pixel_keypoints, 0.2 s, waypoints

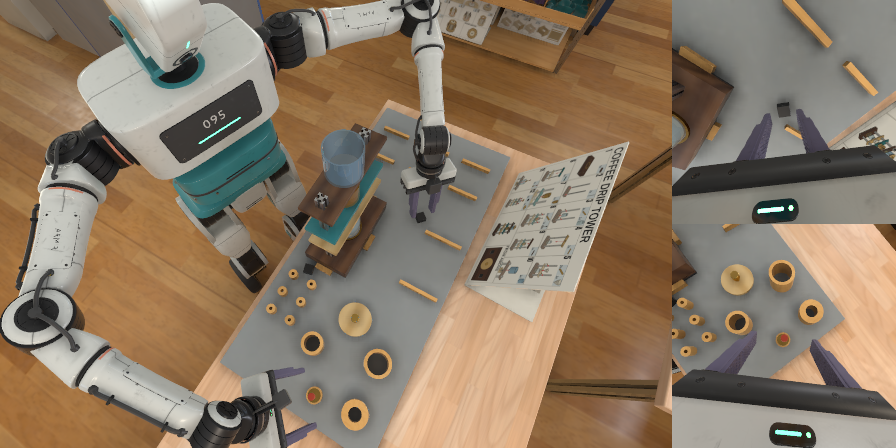R -71 380 753, 44 26 86, 26 88 -40, 100. L 248 -40 994, 10 57 81, 96 -26 7, 46. Base. Camera 970, -5 -40 -91

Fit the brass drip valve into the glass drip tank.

R434777503461718502473806502 L589436500 B500500500
